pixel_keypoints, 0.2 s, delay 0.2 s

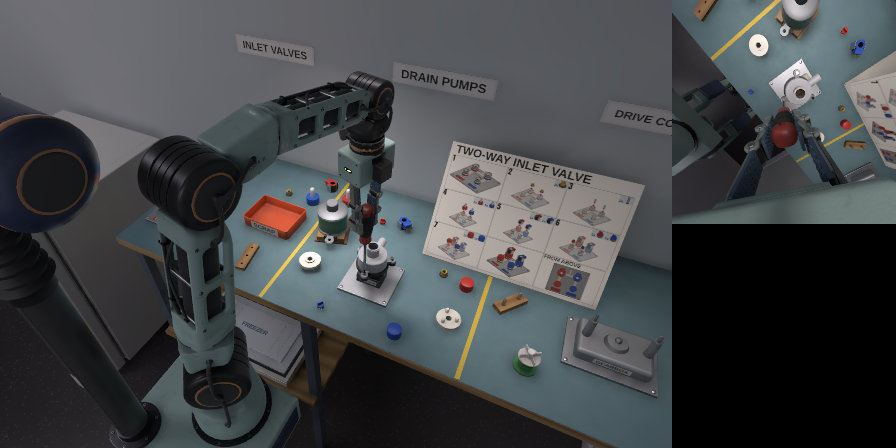R 60 -9 935, 3 73 68, 73 -48 49, 31. Base. Camera 868, -2 -74 -68

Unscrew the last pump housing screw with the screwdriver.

R530425500528499505527489494 B500500500
